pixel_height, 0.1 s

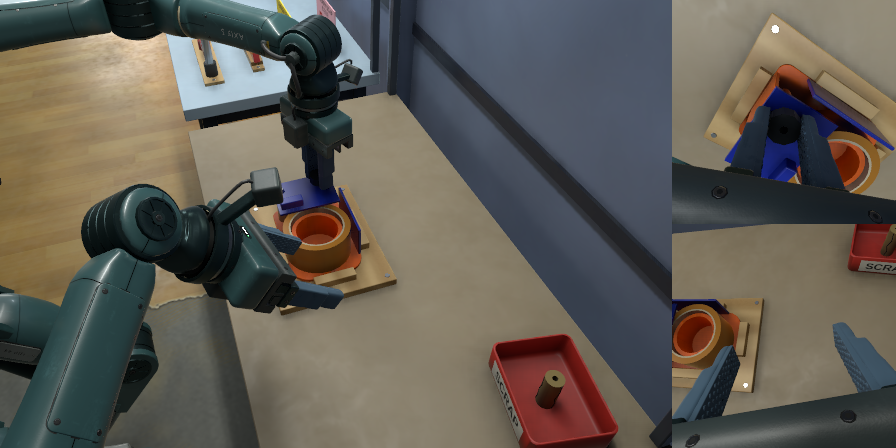R -43 449 394, 62 69 38, 52 0 -85, 80. L -42 526 653, 0 100 1, 62 1 -79, 25. Base. Camera 617, -2 69 72, 100 3 0

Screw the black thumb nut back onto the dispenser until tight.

R307269169 L317174091500552501475 B500500500
